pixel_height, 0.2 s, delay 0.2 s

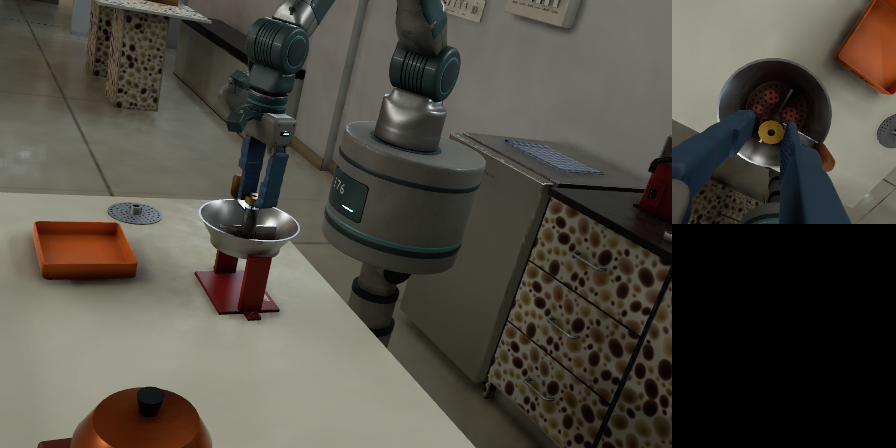R -60 397 1106, 0 100 0, -66 0 75, 37. Camera 580, 8 35 93, 98 -22 0

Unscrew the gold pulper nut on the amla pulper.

R250192183500525500500
